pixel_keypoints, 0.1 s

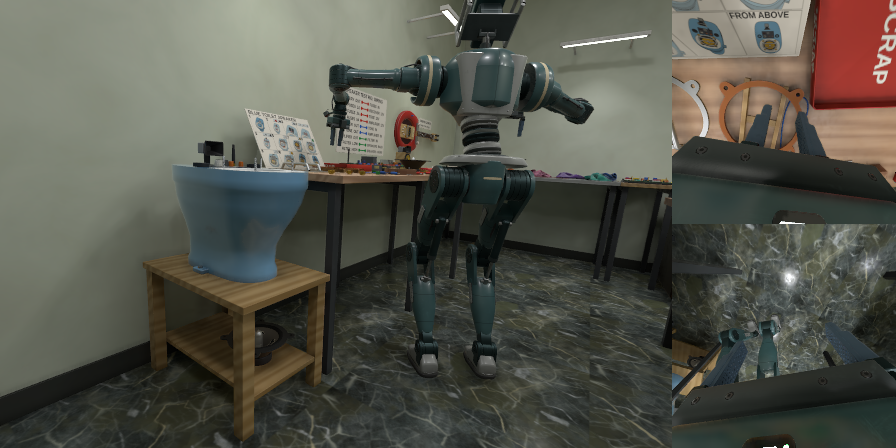R 835 -441 1646, -5 98 17, 100 4 4, 110. L -1 -399 1671, -13 95 27, 79 -7 62, 35. Base. Camera 846, 5 -98 -18

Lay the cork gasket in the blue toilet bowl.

R672326500656363500682365500 L508342501509380499502379498
